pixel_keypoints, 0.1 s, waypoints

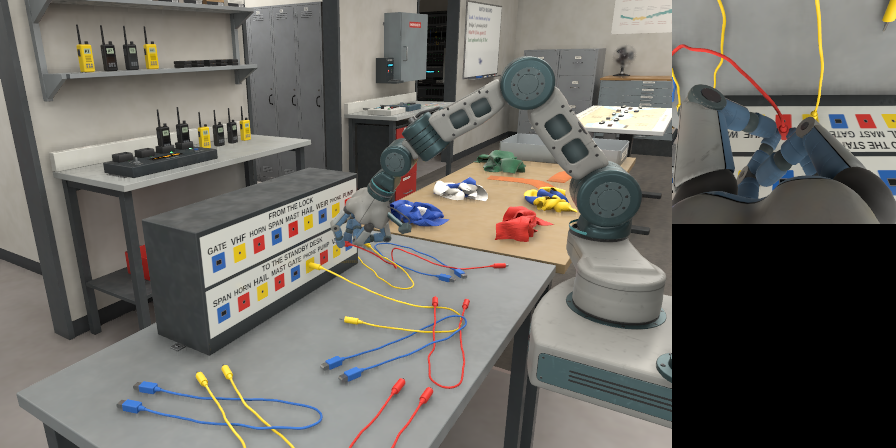R 31 48 1271, -41 73 55, -91 -25 -34, 23, tips 0 -25 127, -23 0 99, 0 17 156, -18 0 156. Base. Camera 571, -2 -95 -31

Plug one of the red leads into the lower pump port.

R531492511516547508505543512t500500500i500500500m500481489r520500489 B500500500
